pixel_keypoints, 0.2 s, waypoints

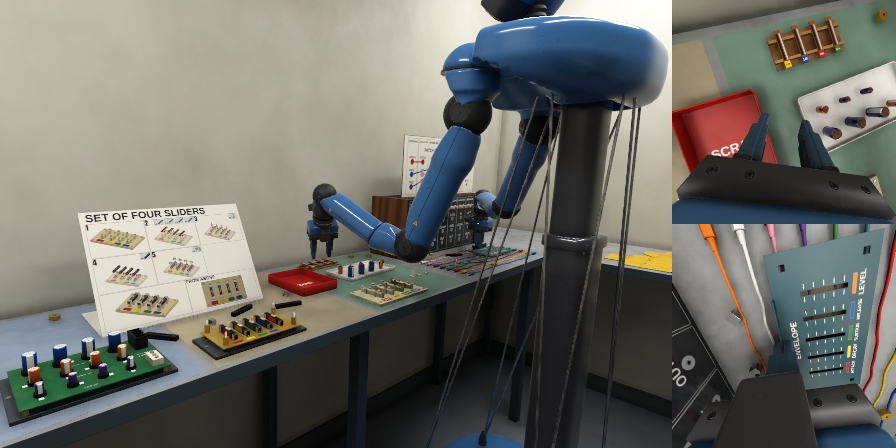R 657 101 1940, -3 99 16, 68 13 -72, 1. L -51 98 1421, -7 83 55, 96 -8 25, 42. Base. Camera 408, 2 -99 -15

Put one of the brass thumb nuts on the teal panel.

R643493500639531498642532502 L491496531498536532481538535 B500500500
